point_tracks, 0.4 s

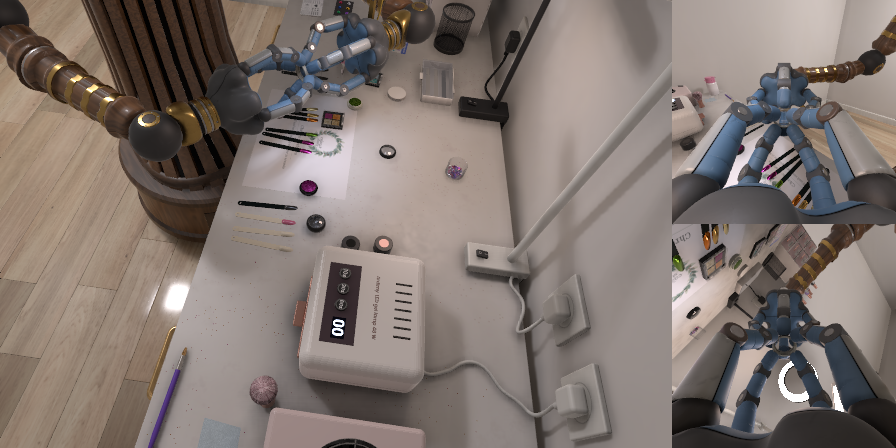R -72 -282 805, 79 -49 37, 6 -54 -84, 32, tips 0 -25 179, 26 0 179, 0 27 179, -26 0 179. L -50 -295 817, -79 49 -38, -39 -87 -31, 18, tips 0 18 177, 21 0 178, 0 -19 177, -20 0 177. Camera 1442, 7 -54 -84
0: (241.2, 97.8, 0.761)
1: (296.9, 84.8, 0.827)
2: (296.4, 61.7, 0.784)
3: (0.000, -0.025, 0.179)
4: (0.026, 0.000, 0.179)
5: (0.000, 0.027, 0.179)
6: (-0.026, 0.000, 0.179)
10: (357.3, 47.5, 0.862)
11: (305.0, 58.6, 0.811)
12: (313.0, 78.0, 0.822)
13: (0.000, 0.018, 0.177)
14: (0.021, 0.000, 0.178)
15: (0.000, -0.019, 0.177)
16: (-0.020, 0.000, 0.177)

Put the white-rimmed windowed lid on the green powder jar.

0: (241.3, 97.9, 0.761)
1: (297.0, 85.5, 0.829)
2: (296.5, 61.2, 0.783)
3: (0.000, -0.027, 0.179)
4: (0.028, 0.000, 0.179)
5: (0.000, 0.028, 0.179)
6: (-0.028, 0.000, 0.179)
10: (357.3, 47.4, 0.862)
11: (306.5, 62.3, 0.813)
12: (311.3, 74.1, 0.820)
13: (0.000, 0.017, 0.176)
14: (0.015, 0.000, 0.175)
15: (0.000, -0.015, 0.175)
16: (-0.014, 0.000, 0.175)
